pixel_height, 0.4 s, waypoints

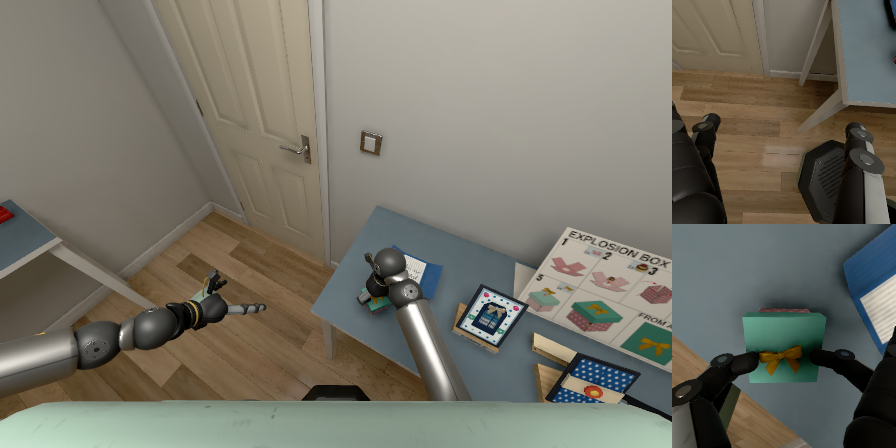R 132 733 311, 0 100 8, 89 -4 46, 47, tips 0 -33 129, 23 103 129, 0 31 131, -23 102 129. L -274 652 277, 35 72 60, 87 -1 -50, 126, tips 0 76 145, 23 -103 129, 0 -74 147, -23 -102 130. Base. Head 0 50. Camera 797, 0 77 64, 100 0 0

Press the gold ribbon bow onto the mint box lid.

R375294064500500500486t500508500i500500500m500492500r500500500 L240294145t500500500i500501500m500500500r500498498 B500500500
